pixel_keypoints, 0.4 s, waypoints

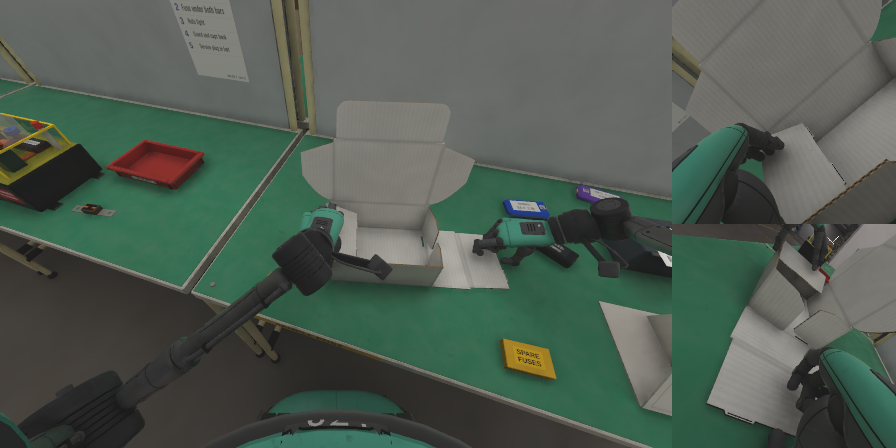R 367 83 612, -18 58 79, -95 -31 1, 28, tips 16 16 107, 17 75 108, 6 44 74, -10 40 66, -21 39 59. L -7 40 545, 2 41 91, -17 90 -41, 96, tips 15 9 123, 21 -104 125, 4 -107 125, -12 -105 122, -28 -104 102. Base. Head 0 46. Camera 529, 0 -63 -77

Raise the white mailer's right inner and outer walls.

R682507509653552507637545506t498501500i500499500m500500500r500500500l500500500 L494495534491568520499503521t499497500i500498500m499507501r502523502l501500500 B500500500 E500500
